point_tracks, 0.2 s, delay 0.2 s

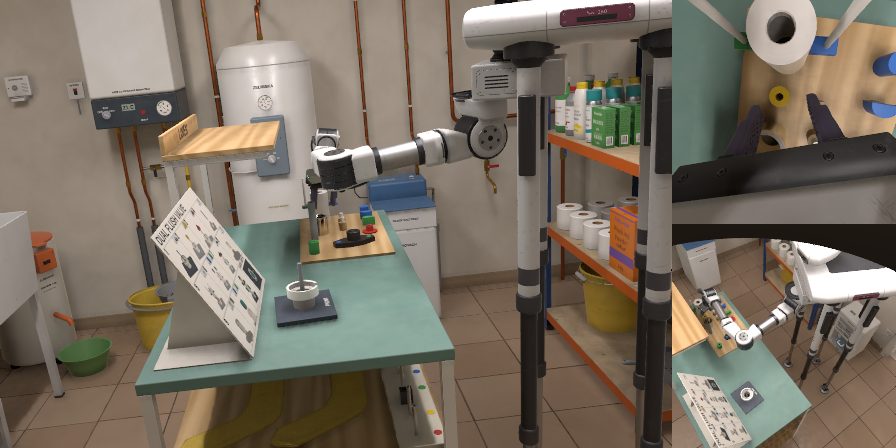R -39 -65 1992, -6 82 56, 91 -19 38, 53. Base. Camera 572, -10 -96 -28
0: (324.5, 169.1, 1.924)
1: (312.1, 204.4, 1.978)
2: (333.2, 200.2, 2.006)
base: (0.000, 0.000, 0.000)

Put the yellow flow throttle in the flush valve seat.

0: (324.1, 176.4, 1.932)
1: (311.5, 211.4, 1.986)
2: (332.3, 207.0, 2.014)
